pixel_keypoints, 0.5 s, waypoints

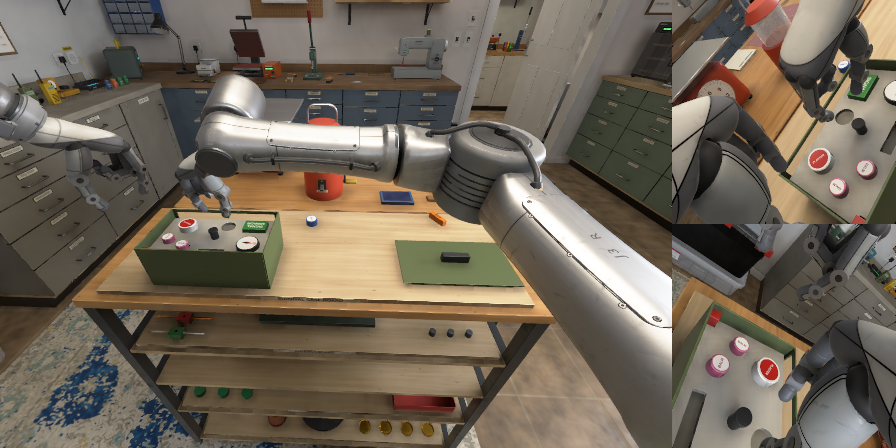R -246 -30 563, 2 72 70, -93 -24 27, 22, tips 14 24 134, 16 77 136, 6 47 79, -11 43 70. L -381 -51 503, -1 81 59, -52 50 -69, 32, tips 13 -18 134, 16 -84 135, 7 -47 80, -11 -43 72. Base. Head 3 36. Camera 1301, 0 -81 -59

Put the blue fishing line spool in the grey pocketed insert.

R447384708459459666447453667t500500500i500500500m500500502r500500501 L253355500273464504300448496t500500500m500500500r500500500 B500500500
